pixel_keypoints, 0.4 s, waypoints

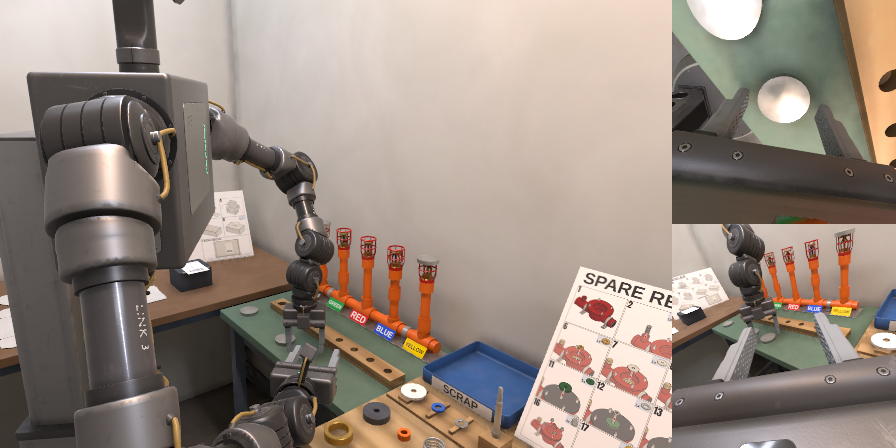R -38 256 931, 19 -25 95, 98 5 -18, 66. L -83 336 1295, 0 97 26, 100 1 -3, 76. Base. Camera 668, 1 -97 -25

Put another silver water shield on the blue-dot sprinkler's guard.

R464746500458689500501696500 L468628503486689502451687502 B500500500
